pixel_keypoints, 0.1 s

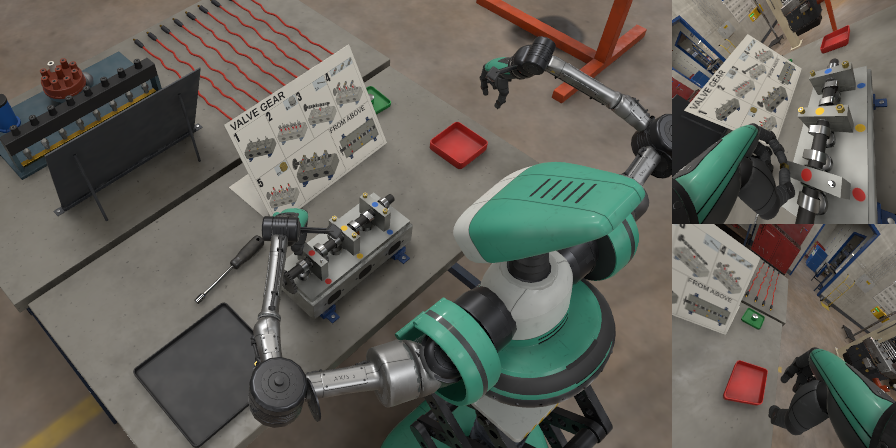R 384 -313 1679, 2 61 79, -43 -71 56, 22, tips 15 21 124, 16 72 125, 6 44 74, -10 40 66, -21 39 60. L -80 46 1538, 3 61 79, -6 79 -61, 0, tips 17 -35 106, 20 -56 108, 7 -44 63, -10 -42 56, -22 -41 51. Base. Camera 1404, -2 -61 -80

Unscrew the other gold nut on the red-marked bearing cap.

R662252500659317500649302500t500500500i500500500m500500500r500500500l500500500 L460481499466534499462525499t501494497i501508495m500500500r500500500l501500500 B500500500
